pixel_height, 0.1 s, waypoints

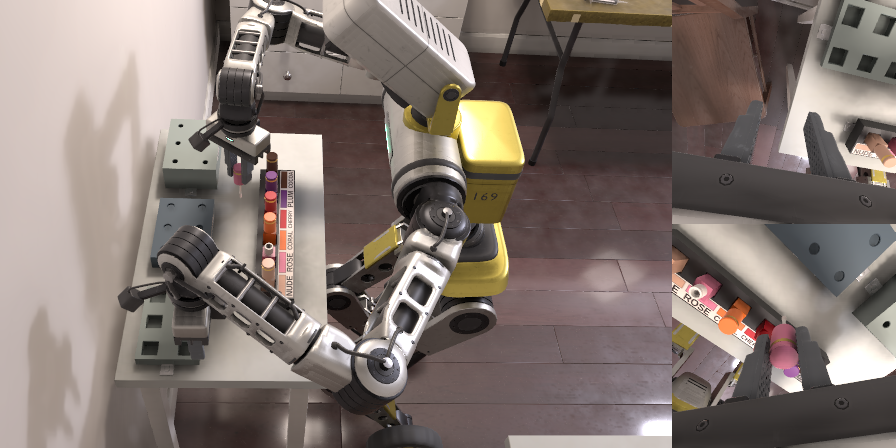R -109 973 934, 0 100 1, -84 -1 55, 23. L -136 947 557, 0 100 0, -3 0 100, 40. Base. Camera 1153, 6 76 64, 100 -8 0

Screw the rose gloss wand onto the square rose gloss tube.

R258201178499464499495 L198337207500500500500 B500500500
